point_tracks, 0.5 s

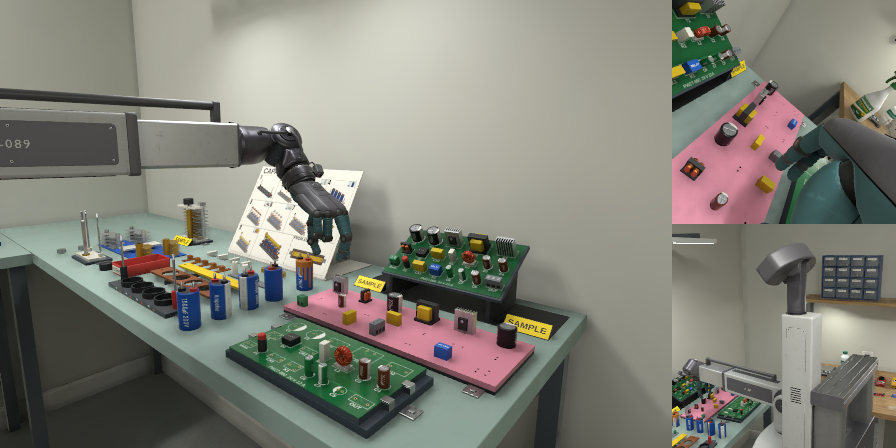R -12 51 798, 2 99 16, 74 9 -67, 52, tips 15 14 122, 24 81 123, 6 81 123, -8 31 78, -18 33 70. Base. Camera 312, 0 -98 -18
0: (327.0, 186.8, 0.779)
1: (315.2, 247.5, 0.822)
2: (342.6, 252.6, 0.774)
3: (0.015, 0.014, 0.122)
4: (0.024, 0.081, 0.123)
5: (0.006, 0.081, 0.123)
6: (-0.008, 0.031, 0.078)
7: (-0.018, 0.033, 0.070)
base: (0.000, 0.000, 0.000)

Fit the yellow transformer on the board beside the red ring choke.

0: (406.8, 189.5, 0.737)
1: (389.4, 252.6, 0.783)
2: (423.3, 259.0, 0.735)
4: (0.024, 0.082, 0.123)
6: (-0.008, 0.031, 0.077)
7: (-0.018, 0.032, 0.070)
